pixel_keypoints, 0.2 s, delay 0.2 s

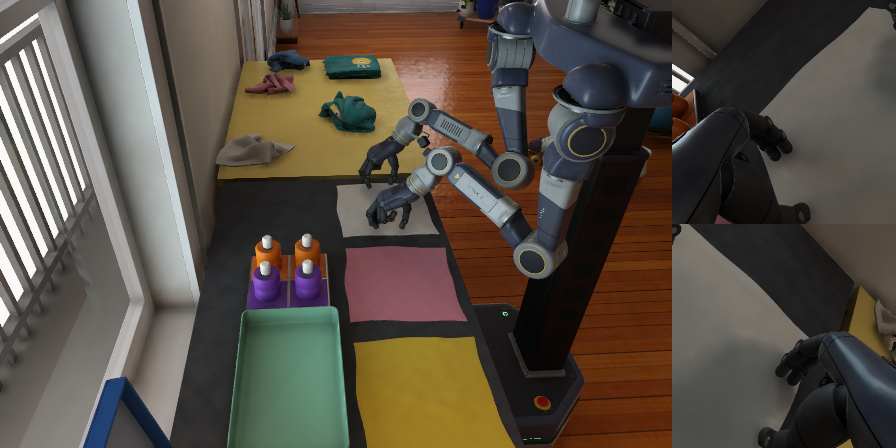R 128 -124 1554, -2 80 60, -98 10 -17, 52, tips 15 13 124, 24 80 125, 6 80 125, -10 40 66, -22 39 60. L 140 -1 1391, -2 80 60, 100 8 -6, 51, tips 15 -14 124, 23 -80 125, 6 -80 125, -10 -40 66, -21 -39 60. Base. Camera 848, 0 -80 -60

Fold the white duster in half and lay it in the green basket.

R545386503555437503530442502t500500500i500500500m500500500r500500500l501500500 L556443503566502502536499503t500500500i500500500m500500500r500500500l500500500 B500500500
